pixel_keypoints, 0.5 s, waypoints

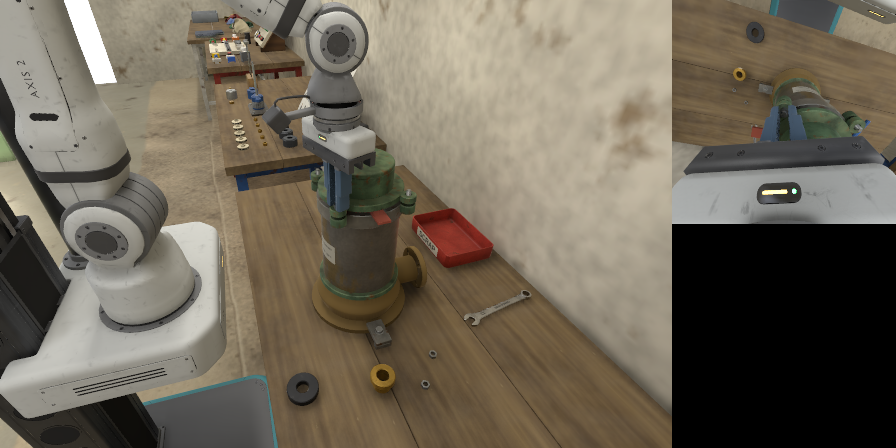R 3 -37 555, 2 81 58, -60 -46 66, 12. Base. Camera 582, -2 -82 -58

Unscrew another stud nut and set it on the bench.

R500350500507461523495464478
